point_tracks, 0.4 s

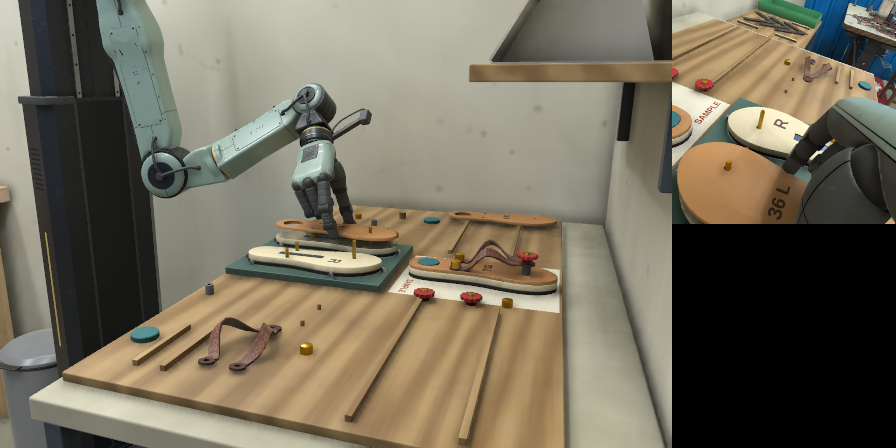R 8 1 1094, 33 94 11, -34 23 -91, 44, tips 20 13 149, 20 98 150, 8 54 76, -14 52 67. Base. Camera 343, 0 -97 -25
0: (317.6, 161.8, 1.081)
1: (344.9, 219.6, 1.123)
2: (333.2, 227.5, 1.065)
3: (0.020, 0.013, 0.149)
4: (0.020, 0.098, 0.150)
5: (0.008, 0.054, 0.076)
6: (-0.014, 0.052, 0.067)
base: (0.000, 0.000, 0.000)

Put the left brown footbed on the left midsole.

0: (317.3, 167.6, 1.084)
1: (343.2, 226.0, 1.119)
2: (334.2, 232.2, 1.075)
3: (0.020, 0.024, 0.148)
4: (0.021, 0.088, 0.149)
5: (0.008, 0.053, 0.076)
6: (-0.014, 0.051, 0.068)
